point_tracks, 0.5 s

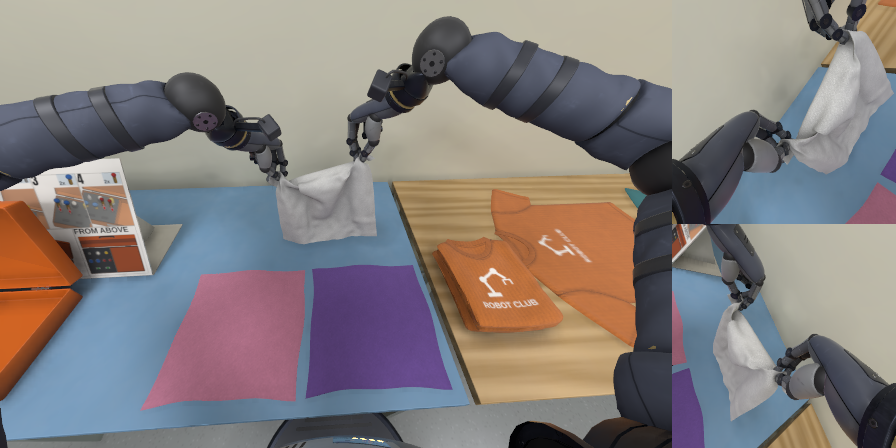R 58 -148 491, -1 69 73, -68 -54 50, 0, tips 17 45 122, 25 54 125, 7 56 124, -11 43 56, -22 42 51. L -143 -104 518, 0 68 73, -36 69 -63, 0, tips 19 -56 118, 27 -61 127, 5 -41 118, -10 -43 56, -22 -41 51. Base. Head -3 46. Camera 532, 0 -70 -72
0: (367.6, 95.3, 0.404)
1: (364.6, 157.3, 0.486)
2: (357.9, 153.8, 0.496)
3: (0.017, 0.045, 0.122)
4: (0.025, 0.054, 0.125)
5: (0.007, 0.056, 0.124)
6: (-0.011, 0.043, 0.056)
7: (-0.022, 0.042, 0.051)
10: (260.6, 126.7, 0.430)
11: (271.1, 180.7, 0.512)
12: (275.7, 175.9, 0.525)
13: (0.019, -0.056, 0.118)
14: (0.027, -0.061, 0.127)
15: (0.005, -0.041, 0.118)
16: (-0.010, -0.043, 0.056)
17: (-0.022, -0.041, 0.051)
base: (0.000, 0.000, 0.000)
head: (-0.051, 0.800)

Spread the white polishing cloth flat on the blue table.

0: (368.4, 88.1, 0.382)
1: (365.5, 154.7, 0.463)
2: (358.4, 151.1, 0.474)
3: (0.021, 0.081, 0.099)
4: (0.019, 0.034, 0.115)
5: (0.004, 0.036, 0.113)
6: (-0.011, 0.042, 0.056)
10: (256.2, 124.9, 0.411)
11: (267.4, 182.0, 0.490)
12: (272.4, 177.0, 0.504)
13: (0.021, -0.079, 0.101)
14: (0.019, -0.033, 0.115)
15: (0.005, -0.036, 0.114)
16: (-0.011, -0.043, 0.055)
17: (-0.021, -0.041, 0.051)
